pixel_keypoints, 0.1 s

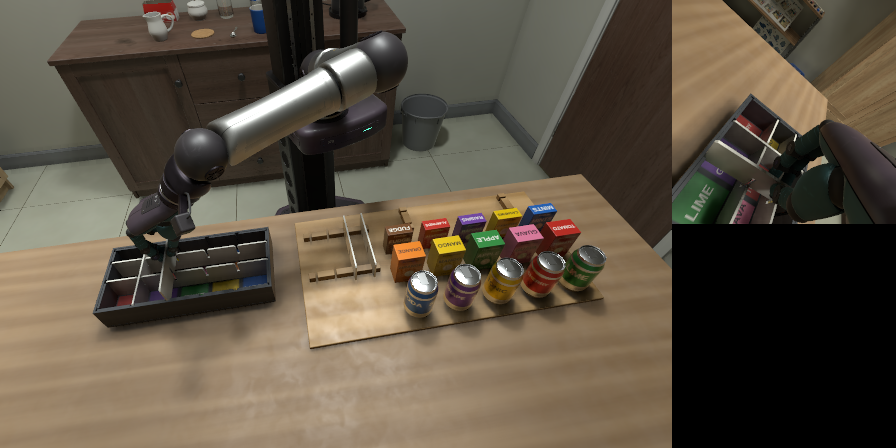R -317 52 679, -4 64 77, -99 10 -14, 0, tips 15 39 124, 24 53 125, 7 53 125, -10 42 56, -22 42 51. Base. Camera 623, -3 -67 -74

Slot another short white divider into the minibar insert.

R308476511336541507325543507t501508497i499497499m499496498r500500501l500500500 B500500500
